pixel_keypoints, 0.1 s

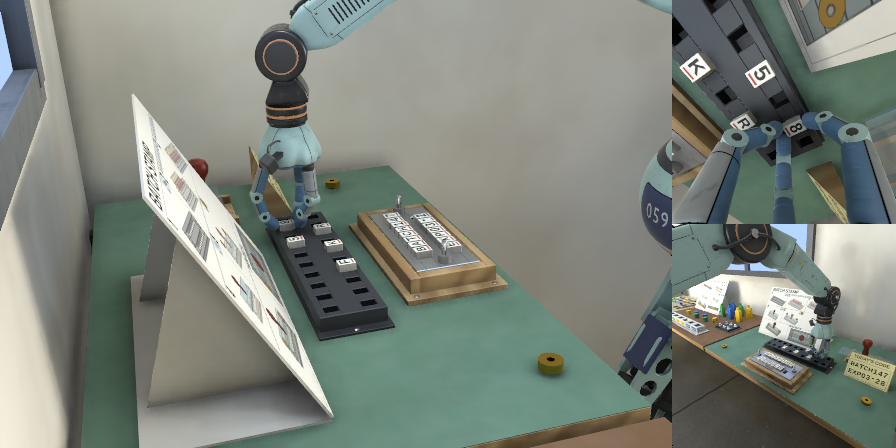R -64 -10 1208, 5 92 38, -70 -24 67, 19, tips 0 -10 147, 28 16 148, -10 5 147. Base. Camera 1307, -5 -92 -38

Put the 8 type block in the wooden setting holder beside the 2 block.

R452374499463489503452483495t500501499i497498499m504500499
